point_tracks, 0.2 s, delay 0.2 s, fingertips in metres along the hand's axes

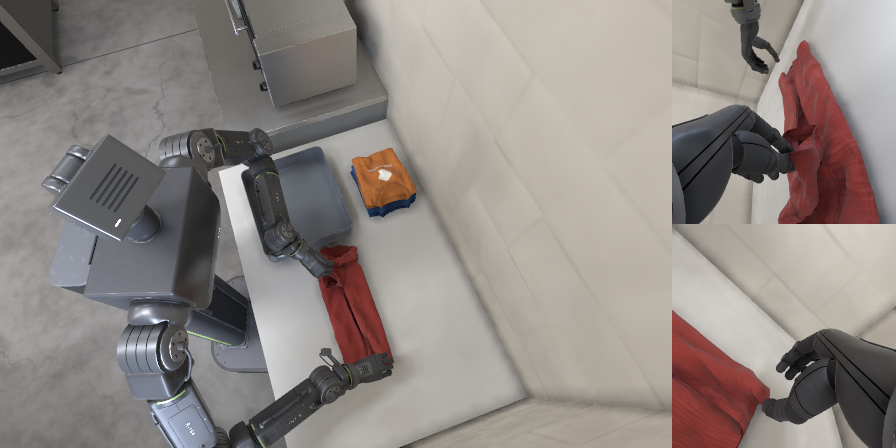R 120 393 1064, 38 26 89, 87 -43 -24, 32, tips 13 17 105, 18 61 105, 3 61 105, -11 62 102, -23 64 92. L -31 145 1168, 47 21 86, -55 -69 47, 0, tips 12 -37 105, 18 -44 106, 2 -39 106, -11 -38 103, -23 -40 92. Base. Camera 1208, -5 -40 -92
0: (364.1, 363.2, 0.957)
1: (368.9, 363.3, 1.070)
2: (385.1, 357.1, 1.058)
3 thumb: (0.013, 0.017, 0.105)
4 index: (0.018, 0.061, 0.105)
5 middle: (0.003, 0.061, 0.105)
6 ring: (-0.011, 0.062, 0.102)
7 little: (-0.023, 0.064, 0.092)
10: (304.2, 264.9, 1.065)
11: (323.3, 266.9, 1.172)
12: (326.7, 271.6, 1.163)
13 thumb: (0.012, -0.037, 0.105)
14 index: (0.018, -0.044, 0.106)
15 middle: (0.002, -0.039, 0.106)
16 ring: (-0.011, -0.038, 0.103)
17 little: (-0.023, -0.040, 0.092)
base: (0.000, 0.000, 0.000)

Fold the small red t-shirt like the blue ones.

0: (364.1, 363.3, 0.957)
1: (368.9, 363.3, 1.070)
2: (385.2, 357.0, 1.058)
3 thumb: (0.012, 0.017, 0.104)
4 index: (0.018, 0.062, 0.106)
5 middle: (0.003, 0.062, 0.105)
10: (303.0, 265.6, 1.069)
11: (322.6, 267.2, 1.175)
12: (326.0, 271.9, 1.166)
13 thumb: (0.015, -0.063, 0.093)
14 index: (0.016, -0.026, 0.098)
15 middle: (0.004, -0.032, 0.102)
16 ring: (-0.011, -0.039, 0.102)
17 little: (-0.023, -0.041, 0.092)
